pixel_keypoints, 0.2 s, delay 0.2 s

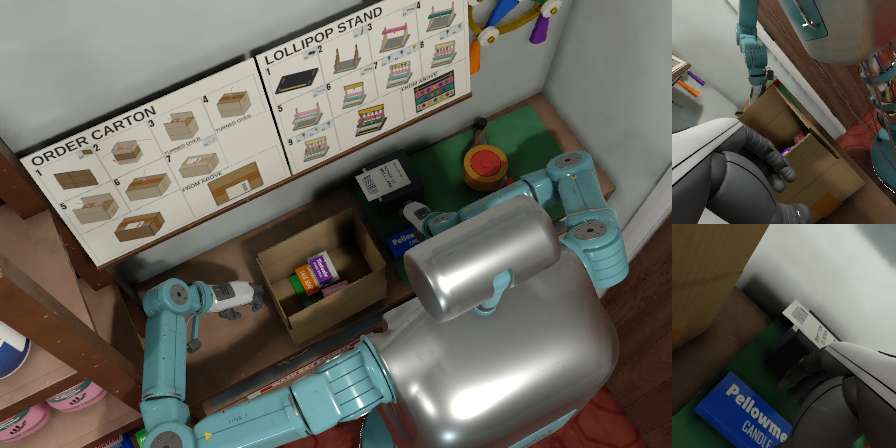R 188 19 1746, 4 41 91, -42 -82 39, 64, tips 15 7 124, 21 86 125, 4 87 125. L -189 179 1517, 11 40 91, -87 48 -11, 24, tips 15 -27 124, 21 -66 125, 4 -66 125. Base. Camera 1648, -5 -43 -90

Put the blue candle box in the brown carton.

R579486516584537516569498514t500506500i500496500m500497500 L395600500t500500500i500500500m500500500
